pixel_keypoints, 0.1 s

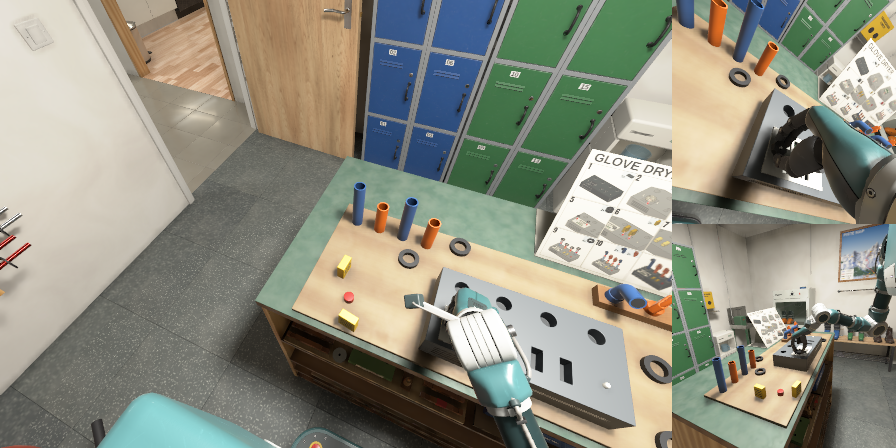R 243 204 636, 1 61 79, 52 -68 52, 16, tips 13 31 124, 24 63 126, 6 62 125, -10 42 57, -22 41 51. Base. Camera 731, 0 -62 -79

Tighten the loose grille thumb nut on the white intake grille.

R633607501610649508617639492t500501499i499499500m500499499r500500500l500500500 B500500500
